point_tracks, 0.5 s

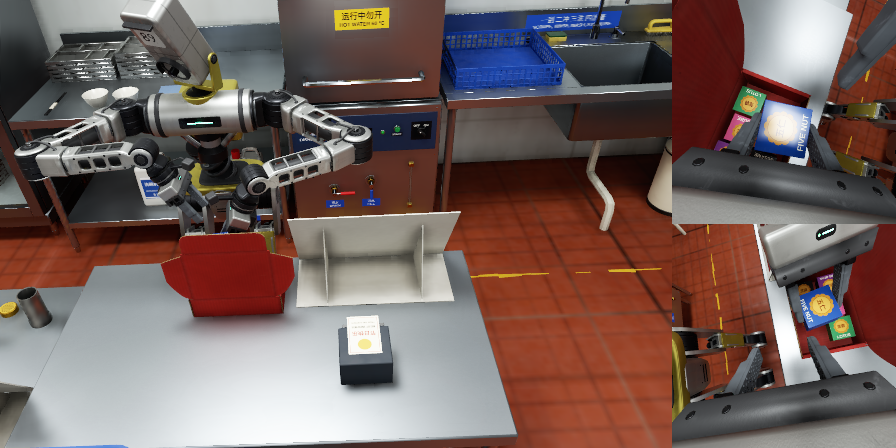R -363 -37 1466, 54 67 52, 1 61 -79, 63. L -294 46 1444, -46 75 48, -16 -60 78, 59. Base. Camera 1867, -5 -79 -61
0: (168.1, 177.5, 1.404)
1: (202.2, 200.3, 1.499)
2: (196.2, 218.7, 1.433)
10: (240.4, 205.9, 1.386)
11: (223.4, 231.3, 1.475)
12: (223.5, 250.3, 1.413)
base: (0.000, 0.000, 0.000)

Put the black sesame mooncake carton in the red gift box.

0: (168.4, 177.5, 1.404)
1: (202.4, 200.3, 1.499)
2: (196.5, 218.7, 1.433)
10: (229.6, 225.5, 1.405)
11: (215.7, 248.6, 1.497)
12: (211.6, 265.7, 1.442)
